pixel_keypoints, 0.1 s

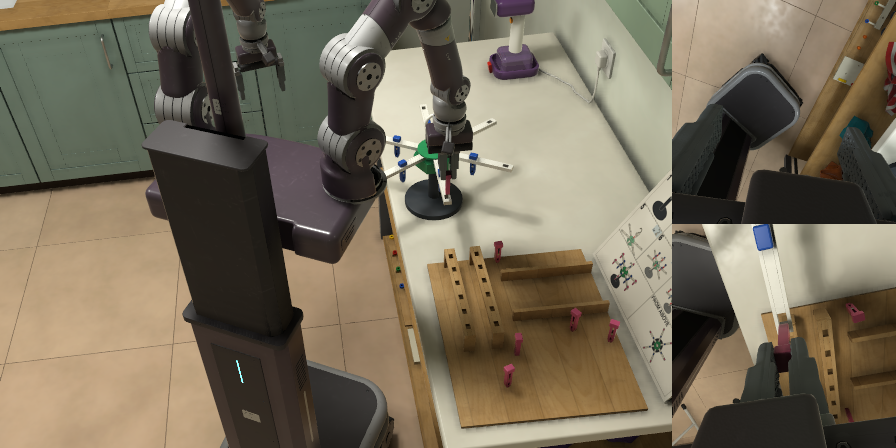R 250 -116 1742, 8 73 68, 100 -9 -1, 13. L -189 -345 1995, 7 73 68, 96 -24 16, 94. Base. Camera 1363, -7 -73 -68

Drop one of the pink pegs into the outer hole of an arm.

R611356503605422503613421503 L419236500447290500404305500 B500500500
